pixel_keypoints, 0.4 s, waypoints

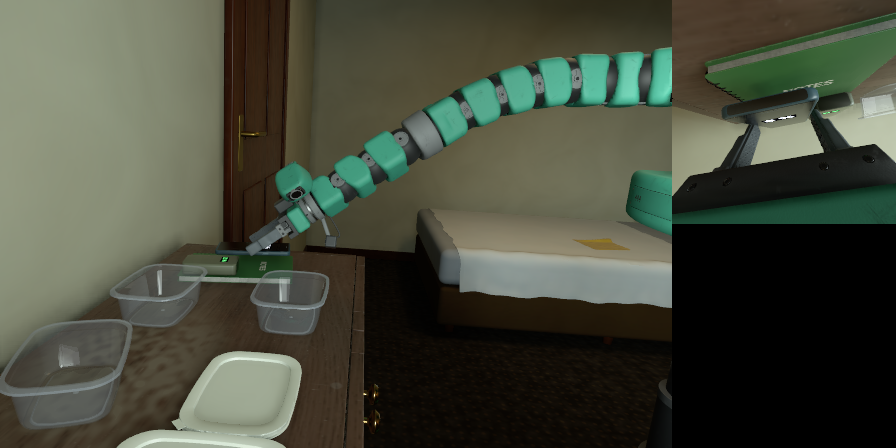R -166 39 982, -84 54 5, 9 23 -97, 70. Camera 310, 6 -97 -22

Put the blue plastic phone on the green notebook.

R467494506420533501417550511
